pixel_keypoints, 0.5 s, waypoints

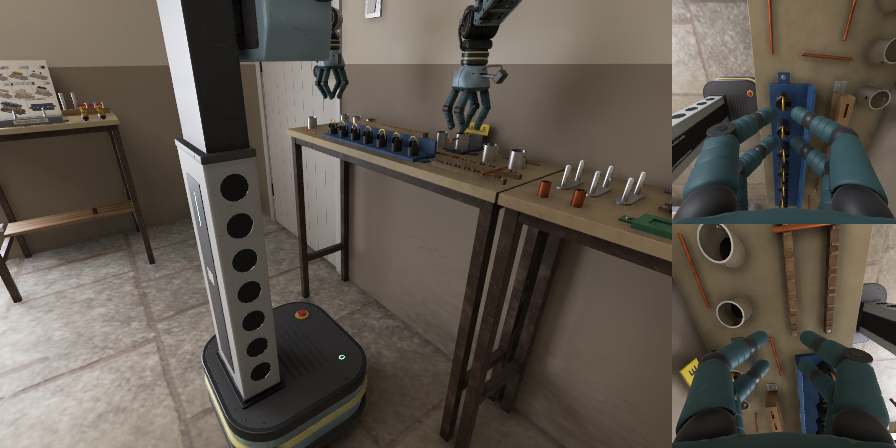R 322 -250 864, 0 90 43, -88 21 -43, 33, tips 19 -24 131, 19 25 131, -19 24 131, -19 -25 132. L -13 -439 1170, 2 91 42, 83 -25 50, 13, tips 19 15 131, 19 -15 131, -19 -15 131, -19 16 131. Base. Camera 1063, -1 -90 -43

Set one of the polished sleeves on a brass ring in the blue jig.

R692280439687360439673363445t500500500i500499501m500500500r500500500 L494247500498305498492306503t500500500i500500501m500500500r500500500 B500500500
